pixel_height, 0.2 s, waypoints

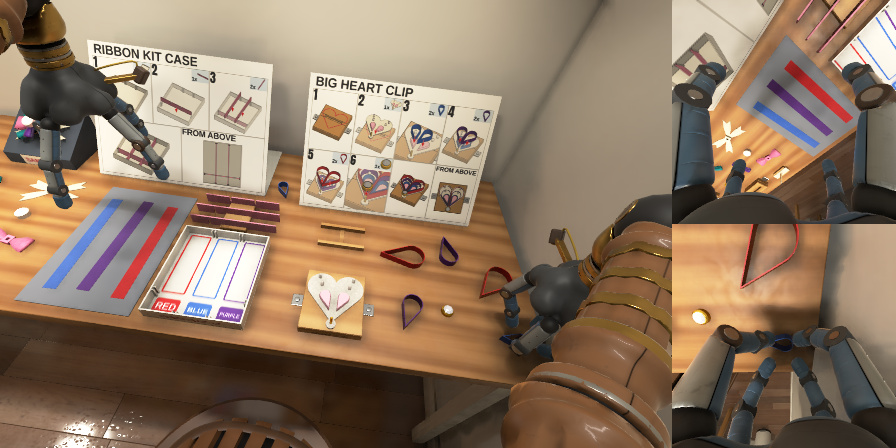R 390 524 236, 0 100 0, 61 0 -79, 41, tips 0 -31 179, 31 0 179, 0 30 179, -31 0 179. L -404 409 497, 0 100 0, 98 0 -19, 195, tips 0 110 179, 110 0 179, 0 -110 179, -110 0 179. Camera 569, 6 74 67, 100 -8 0

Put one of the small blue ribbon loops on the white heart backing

R524337025500500500501t500499500i500500501m500500500r500500500 L105160159
